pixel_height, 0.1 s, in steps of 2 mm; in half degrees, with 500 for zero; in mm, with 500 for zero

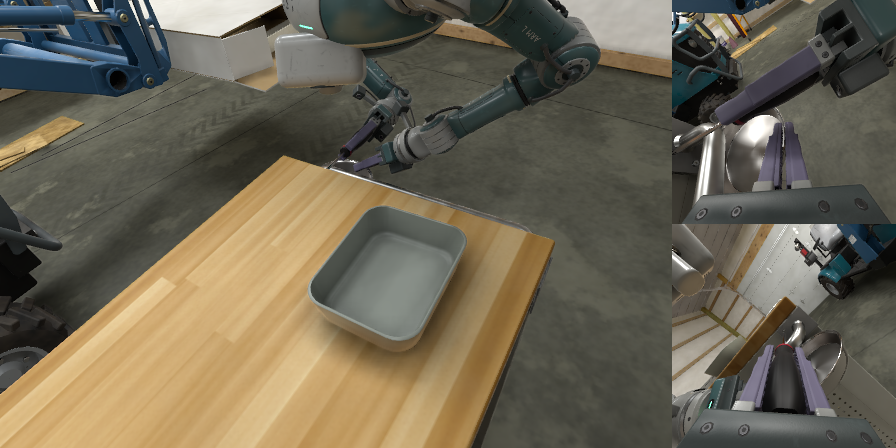R -42 496 743, -57 -1 -82, -49 81 33, 30. L -17 551 752, -67 57 47, 72 35 59, 4. Camera 1395, -9 69 72, 99 14 0

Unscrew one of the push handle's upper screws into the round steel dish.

R347148450466500448470 L360165422500500500496
